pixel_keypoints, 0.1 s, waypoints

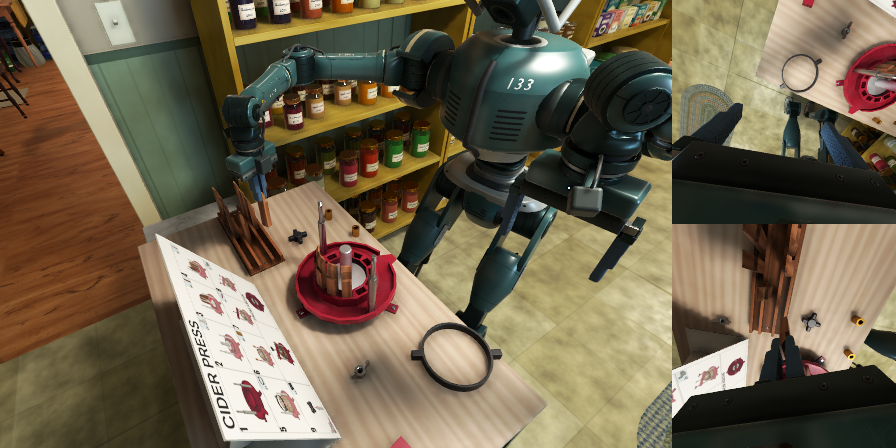R -184 -72 840, 3 76 65, 56 -56 61, 6. L 289 30 467, 4 75 66, -67 -47 57, 110. Base. Camera 1438, -4 -75 -66

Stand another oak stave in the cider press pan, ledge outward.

R444407416452479426450471425 L750420502666498501763571501 B501500500
